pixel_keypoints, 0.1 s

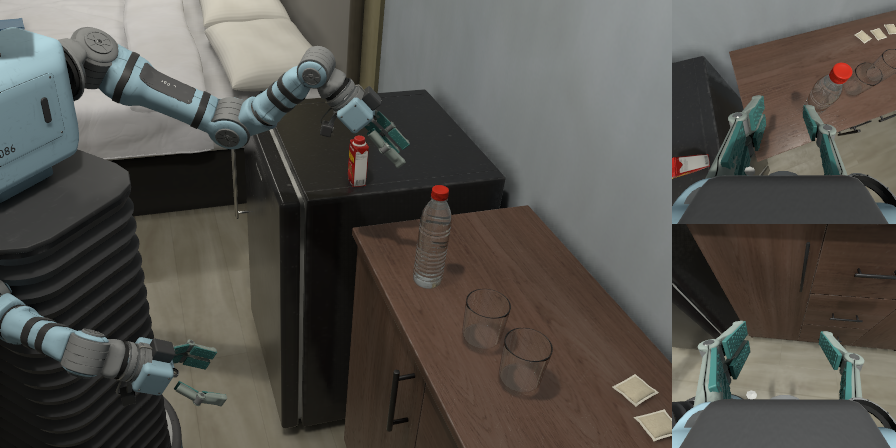R -219 273 1208, 75 30 58, 37 55 -75, 90. L 119 -144 1352, 67 64 37, -6 55 -83, 50. Camera 1717, 4 -82 -57

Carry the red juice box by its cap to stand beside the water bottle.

R315710500369696500383762500 L513314528550390533547367532
